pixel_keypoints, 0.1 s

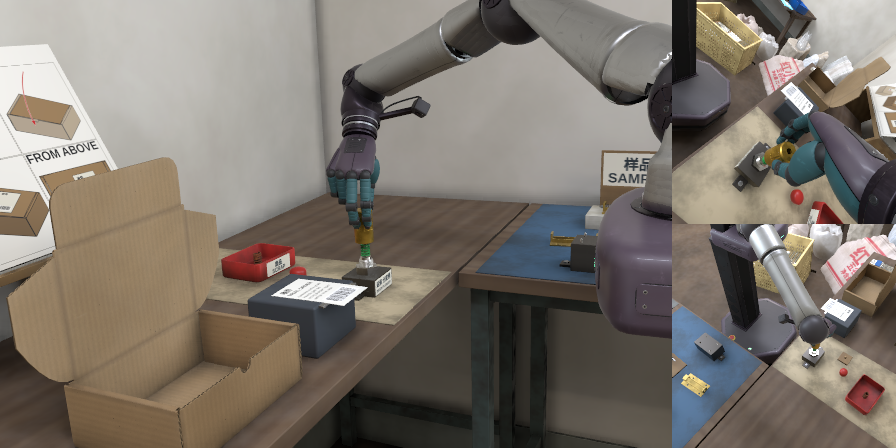R 48 -11 1241, 6 97 25, -26 26 -93, 24, tips 15 28 124, 23 66 125, 5 68 125, -10 43 56, -22 42 51. Base. Camera 431, -6 -97 -25

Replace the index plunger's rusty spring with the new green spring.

R525404505530506499526513511t502526491i498488496m500487495r500500500l501499501 B500500500
